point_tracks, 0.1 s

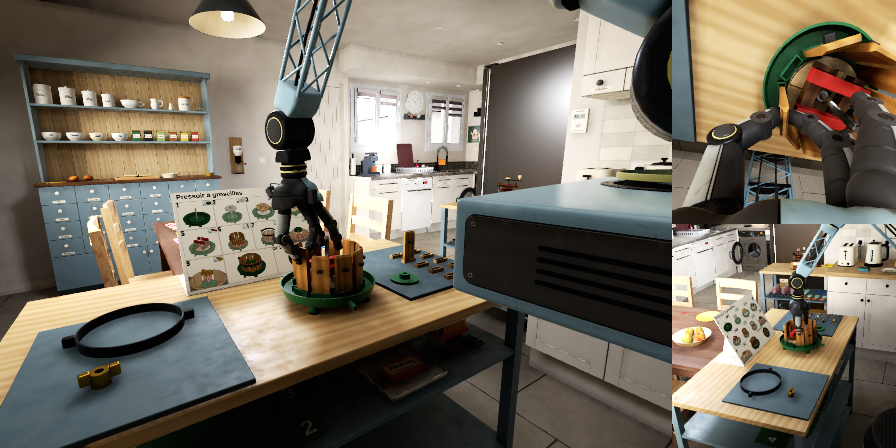R -82 64 805, 6 97 24, 70 -22 69, 3, tips 0 -14 174, 30 95 176, 0 12 177, -30 94 176. Camera 360, -2 -98 -19
0: (295.6, 200.3, 0.776)
1: (296.6, 251.5, 0.797)
2: (303.9, 248.8, 0.813)
3: (0.000, -0.014, 0.174)
4: (0.030, 0.095, 0.176)
5: (0.000, 0.012, 0.177)
6: (-0.030, 0.094, 0.176)

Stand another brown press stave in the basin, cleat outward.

0: (295.7, 203.0, 0.777)
1: (297.2, 253.9, 0.799)
2: (303.6, 251.5, 0.812)
3: (0.000, 0.013, 0.159)
4: (0.030, 0.095, 0.177)
5: (0.000, -0.030, 0.150)
